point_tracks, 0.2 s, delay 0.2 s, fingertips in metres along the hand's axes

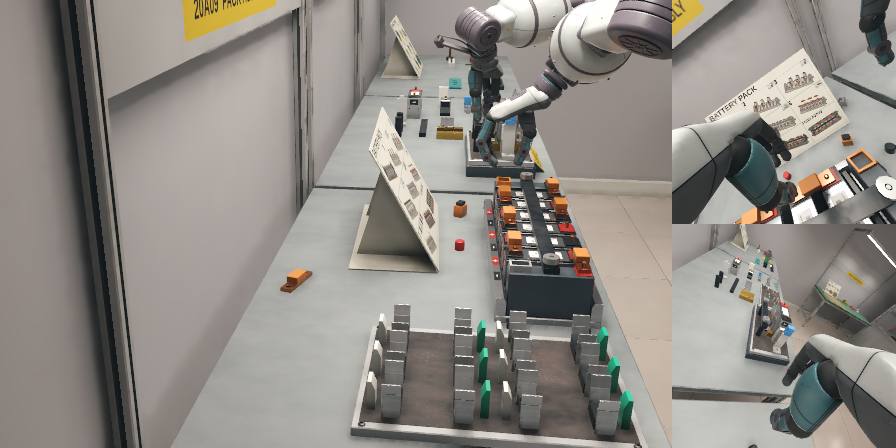R 377 -288 1998, 0 94 35, 54 -29 79, 25, tips 21 26 153, 22 89 154, 8 54 93. L 383 -150 1748, -1 94 35, 99 6 -12, 35, tips 21 -30 153, 33 -85 155, 9 -86 154. Base. Camera 660, 0 -94 -35
0: (484.8, 64.2, 1.956)
1: (478.1, 112.8, 1.980)
2: (485.0, 109.7, 2.015)
3 thumb: (0.021, 0.026, 0.153)
4 index: (0.022, 0.089, 0.154)
5 middle: (0.008, 0.054, 0.093)
10: (509.7, 103.6, 1.706)
11: (517.2, 156.9, 1.745)
12: (492.5, 155.8, 1.751)
13 thumb: (0.021, -0.030, 0.153)
14 index: (0.033, -0.085, 0.155)
15 middle: (0.009, -0.086, 0.154)
base: (0.000, 0.000, 0.000)

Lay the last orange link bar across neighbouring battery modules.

0: (484.5, 64.1, 1.952)
1: (477.9, 112.7, 1.977)
2: (484.8, 109.6, 2.012)
5 middle: (0.009, 0.055, 0.092)
10: (509.4, 104.0, 1.702)
11: (517.1, 157.3, 1.742)
12: (492.2, 156.2, 1.748)
base: (0.021, 0.055, -0.002)
